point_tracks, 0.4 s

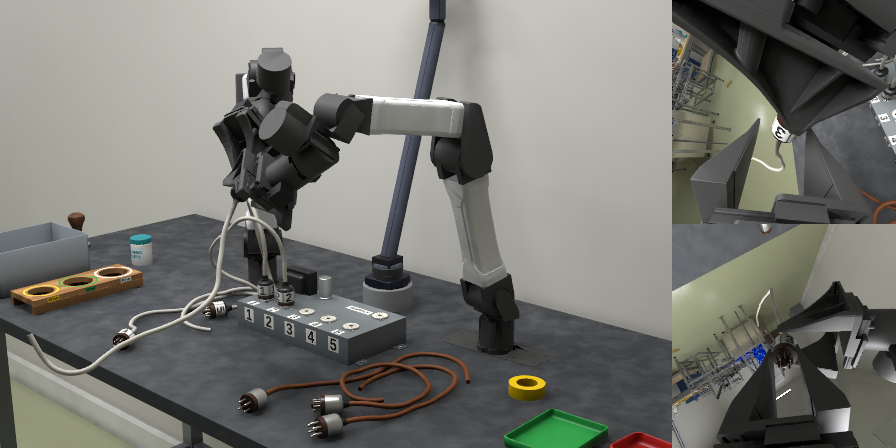R -145 -67 1717, -36 67 -65, 73 -23 -64, 31. L -153 -55 1694, -73 48 50, 69 53 49, 60. Camera 692, -2 -97 -25
0: (275.9, 137.9, 1.795)
1: (236.7, 186.4, 1.733)
2: (257.5, 178.5, 1.701)
10: (293.1, 151.9, 1.635)
11: (258.8, 202.7, 1.714)
12: (223.0, 175.8, 1.674)

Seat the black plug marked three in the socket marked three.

0: (270.4, 138.0, 1.800)
1: (240.9, 191.0, 1.737)
2: (255.7, 181.8, 1.710)
10: (303.2, 142.4, 1.625)
11: (268.8, 194.5, 1.704)
12: (232.8, 167.5, 1.665)
